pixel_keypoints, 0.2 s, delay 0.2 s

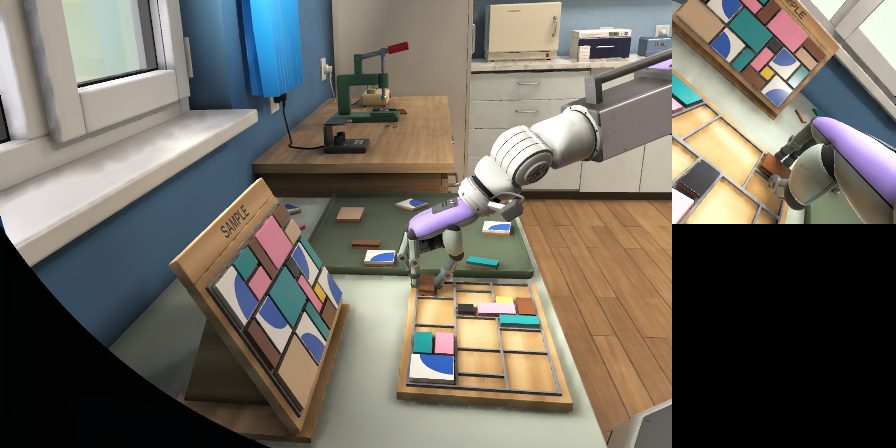R 138 84 920, -6 93 38, -99 -10 11, 18, tips 15 30 122, 23 63 123, 6 63 123, -8 29 65, -17 31 56. Base. Camera 1205, -4 -94 -33

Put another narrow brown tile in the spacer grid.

R591471507596584501581583500t501512496i499494499m500494498r500500499l501500501 B500500500
